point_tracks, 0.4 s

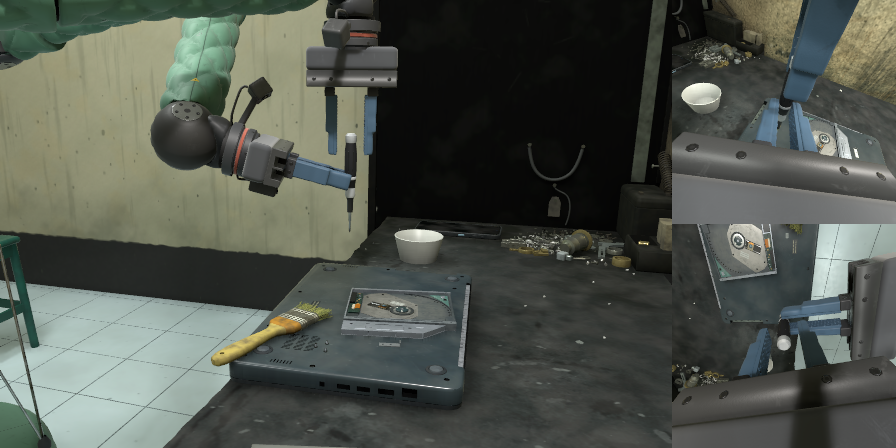R 19 -102 769, -1 97 24, -100 -1 1, 34. L 7 -59 783, 96 26 6, 0 24 -97, 14. Camera 292, 0 -97 -24
0: (350.8, 47.0, 0.741)
1: (370.4, 144.1, 0.769)
2: (328.4, 143.7, 0.770)
10: (251.2, 153.3, 0.776)
11: (340.0, 180.2, 0.766)
12: (340.0, 175.9, 0.800)

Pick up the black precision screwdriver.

0: (350.7, 48.4, 0.742)
1: (357.2, 145.2, 0.770)
2: (341.6, 145.0, 0.771)
10: (251.3, 153.5, 0.776)
11: (340.1, 179.3, 0.773)
12: (340.1, 176.8, 0.793)
